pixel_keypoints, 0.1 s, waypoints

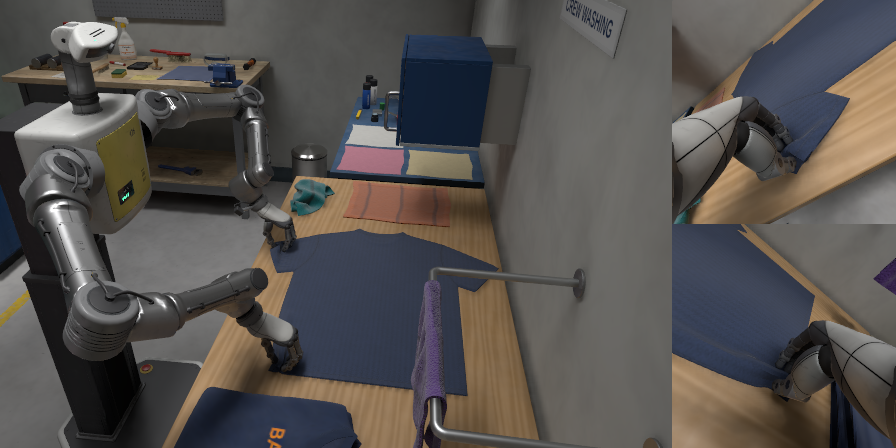R -132 329 1273, -1 86 51, 99 8 -12, 17, tips 16 33 134, 25 67 136, 6 67 135, -11 63 131. L -184 73 1707, -1 86 51, -99 -8 12, 19, tips 15 -31 134, 25 -66 136, 6 -66 135, -11 -63 131. Base. Camera 1749, 1 -86 -51

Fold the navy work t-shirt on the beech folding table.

R445644501442700500453701501t501506500i500494500m500494500r500493500 L442485500441532500449533501t501495501i500507500m500506501r500507500 B500499500
